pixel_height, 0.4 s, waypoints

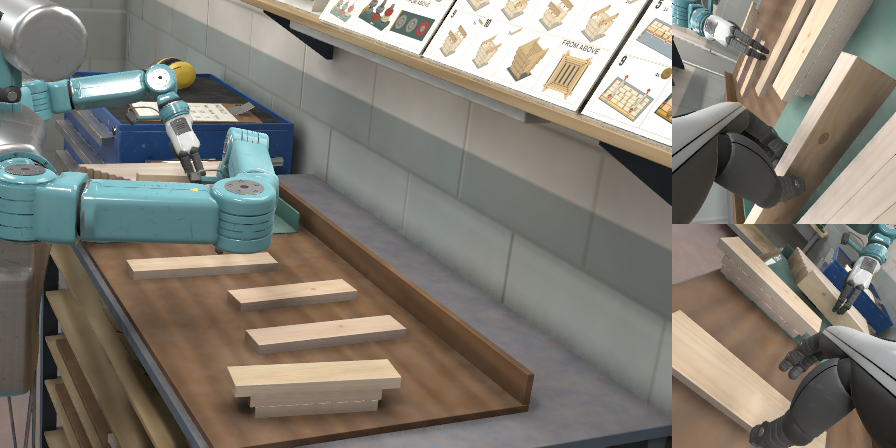R -167 623 1788, 0 100 0, -39 0 92, 68, tips 15 5 124, 21 88 126, 4 88 125. L -244 614 2123, 31 94 14, -42 0 91, 12, tips 15 -30 124, 20 -57 125, 5 -57 126. Base. Camera 696, 3 31 95, 100 -10 0

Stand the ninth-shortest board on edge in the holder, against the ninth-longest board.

R216247054500499500501t500500500i500500500m500500500 L194184074501500497488t501483495i500511496m500506497 B500500500
